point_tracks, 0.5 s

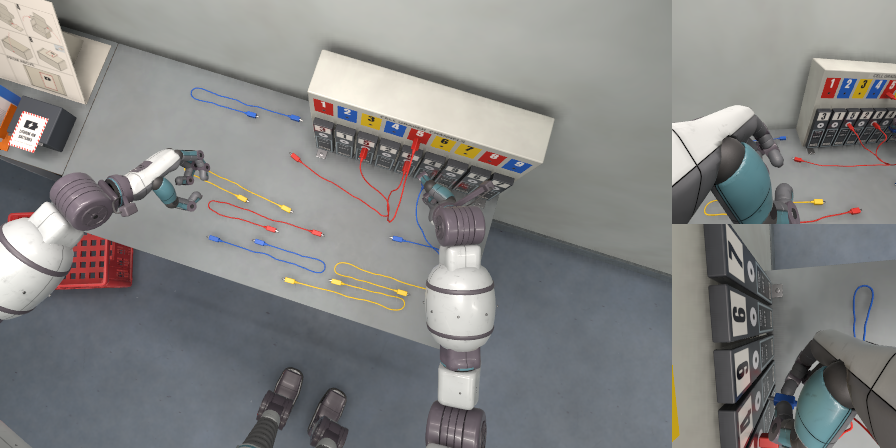R 217 -106 1187, -44 -67 59, 40 44 80, 1, tips 27 41 133, 28 70 135, 9 56 78. L -294 -80 1047, 57 31 76, -24 95 -21, 13, tips 24 -34 134, 26 -82 135, 9 -54 93. Base. Camera 1286, -1 -15 -99
0: (449.6, 212.1, 1.116)
1: (420.5, 178.5, 1.179)
2: (422.6, 182.8, 1.195)
3: (0.027, 0.041, 0.133)
4: (0.028, 0.070, 0.135)
5: (0.009, 0.056, 0.078)
10: (155.5, 164.8, 0.957)
11: (200.0, 193.9, 1.044)
12: (204.4, 180.0, 1.051)
13: (0.024, -0.034, 0.134)
14: (0.026, -0.082, 0.135)
15: (0.009, -0.054, 0.093)
base: (0.000, 0.000, 0.000)

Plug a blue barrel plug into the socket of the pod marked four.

0: (453.3, 210.7, 1.122)
1: (420.9, 177.8, 1.178)
2: (423.3, 180.8, 1.194)
3: (0.028, 0.049, 0.130)
4: (0.029, 0.062, 0.131)
10: (155.5, 164.9, 0.957)
11: (200.1, 194.0, 1.044)
12: (204.5, 180.1, 1.051)
13: (0.024, -0.034, 0.133)
14: (0.026, -0.081, 0.135)
15: (0.009, -0.054, 0.092)
